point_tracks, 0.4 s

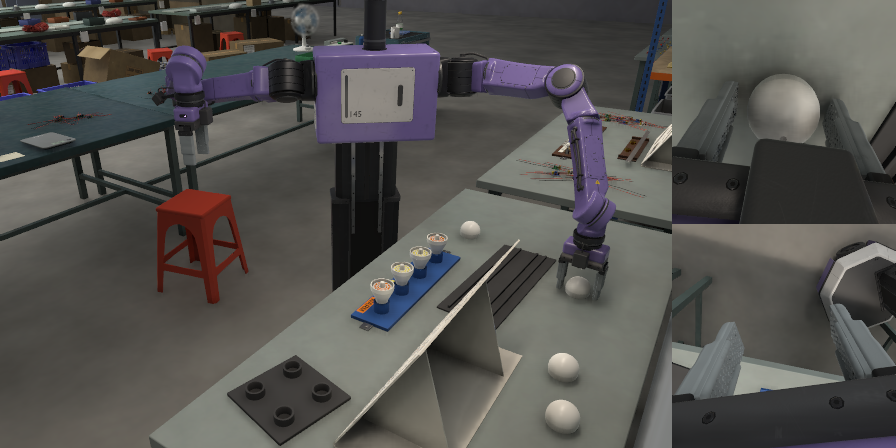R -340 -170 1383, 1 90 43, 16 -42 89, 75. L 597 157 1397, 1 90 44, -79 -26 56, 76. Base. Camera 770, -1 -90 -43
0: (189.8, 104.6, 1.331)
1: (187.9, 159.7, 1.341)
2: (202.8, 147.5, 1.425)
10: (586.0, 243.9, 1.345)
11: (557.7, 280.7, 1.424)
12: (597.6, 293.3, 1.370)
base: (0.000, 0.000, 0.000)

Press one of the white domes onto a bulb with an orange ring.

0: (189.7, 104.6, 1.331)
1: (187.8, 159.7, 1.341)
2: (202.7, 147.5, 1.425)
10: (586.0, 244.0, 1.345)
11: (563.5, 282.6, 1.416)
12: (591.4, 291.4, 1.378)
